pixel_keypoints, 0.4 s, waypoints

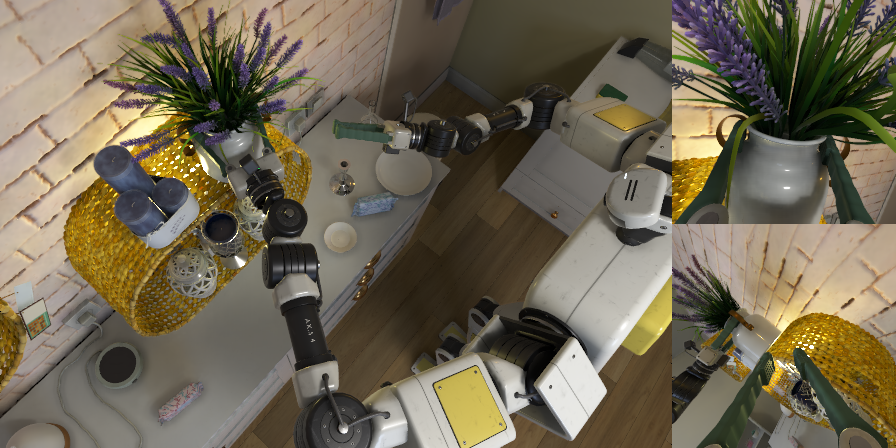R 10 -224 1137, -98 -5 -20, -16 -42 89, 30. L -219 -206 933, -50 -83 25, 86 -45 24, 112. Camera 2285, 4 -39 -92

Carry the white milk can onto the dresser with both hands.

R538352446492351431488329420 L418416501417325498364359505
